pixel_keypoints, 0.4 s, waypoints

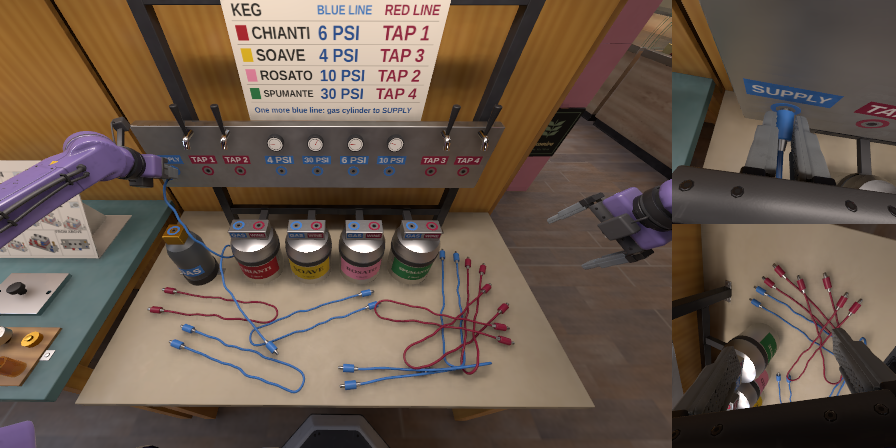R 481 32 518, -14 40 91, 40 86 -32, 94. L -451 -136 691, 1 -4 100, 100 1 -1, 17. Base. Head 1 48. Camera 740, 0 -67 -74

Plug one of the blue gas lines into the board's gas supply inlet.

R807483508716486506755560506 L302409514340420511332420511 B500500500
